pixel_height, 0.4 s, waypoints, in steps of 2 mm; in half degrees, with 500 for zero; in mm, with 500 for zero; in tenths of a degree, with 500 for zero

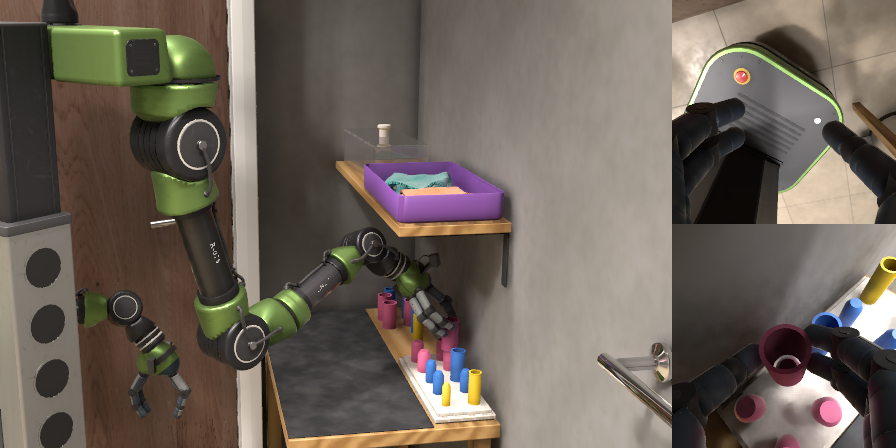R 232 622 1663, 63 68 -39, -50 -3 -86, 27, tips 0 -22 145, 12 22 147, -12 23 147. L -371 836 1704, 0 100 0, 98 0 -18, 56, tips 0 37 145, 12 -36 147, -12 -36 146. Base. Camera 1480, 0 24 97, 100 0 0

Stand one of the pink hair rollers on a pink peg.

R447336414500500500485t500508498i500492497m500491497 L160409322500500500500i500499500m500500500 B500500500
